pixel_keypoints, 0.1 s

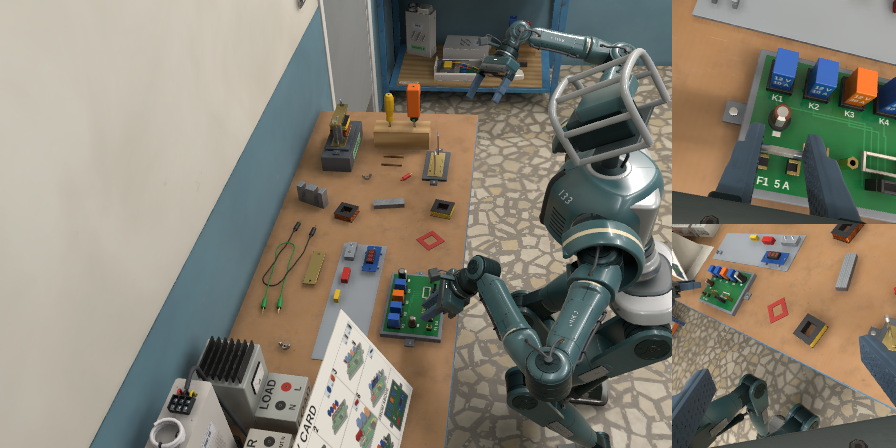R 429 -372 1913, -48 88 3, -43 -27 86, 110. L 226 216 1641, -54 52 66, 21 -67 71, 31. Base. Camera 1357, -11 -73 -67

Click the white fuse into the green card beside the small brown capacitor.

R665255500 L623599508592628501592637514 B500500500
